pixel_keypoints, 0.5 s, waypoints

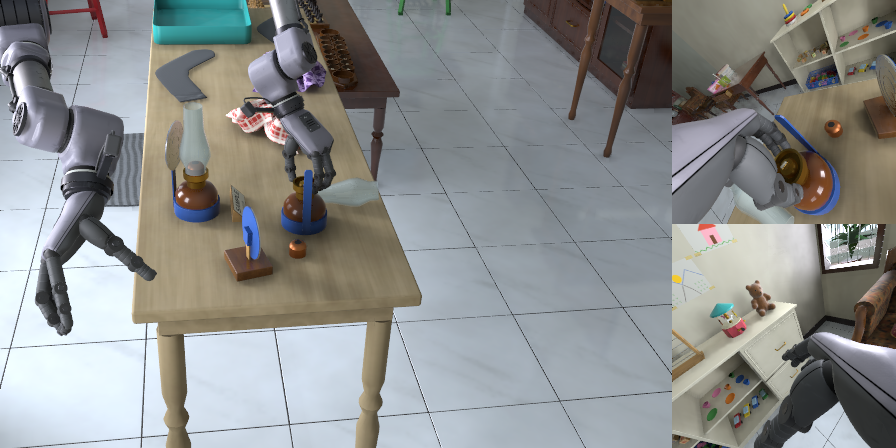R -283 89 983, 57 82 -6, -73 47 -49, 96, tips 15 -12 123, 26 105 124, 5 106 125, -16 106 122, -40 102 103. L -60 -85 1587, -5 84 54, -80 -36 48, 47, tips 15 -14 125, 23 -76 125, 5 -76 125, -12 -42 56, -28 -40 51. Base. Camera 889, 6 -84 -54

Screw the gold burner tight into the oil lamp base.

R218488500 L471354500451438484487432517t500504500i500496500m500496500r500500500l500500500 B500500500
